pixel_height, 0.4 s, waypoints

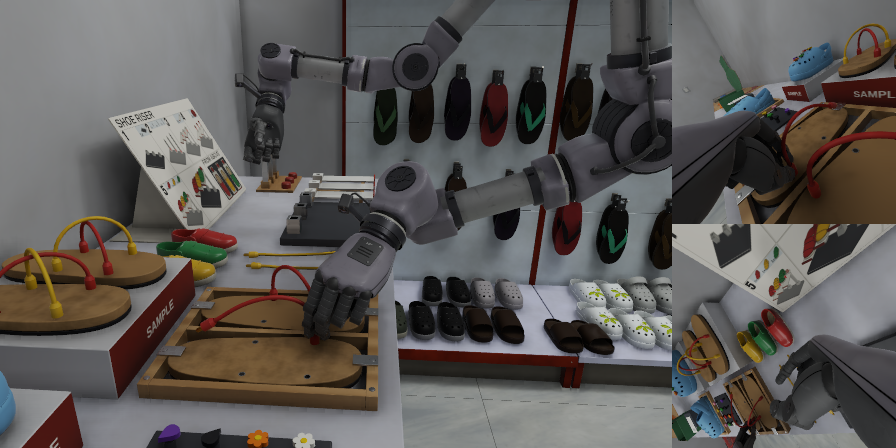R -163 188 975, 13 13 -98, -33 94 8, 11, tips 15 29 124, 22 65 126, 5 44 74, -11 40 66, -27 38 59. L -22 347 559, -33 94 -8, 45 23 86, 0, tips 15 -40 124, 22 -60 126, 5 -47 124, -11 -41 63, -27 -38 56. Base. Camera 390, 0 34 94, 100 0 0

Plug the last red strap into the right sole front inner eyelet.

R255148202500500500499t501499500i500500500m500500499r500500499l500500499 L319326043499499499500t501494498i499507498m500502499r500500500l500500499 B500501500
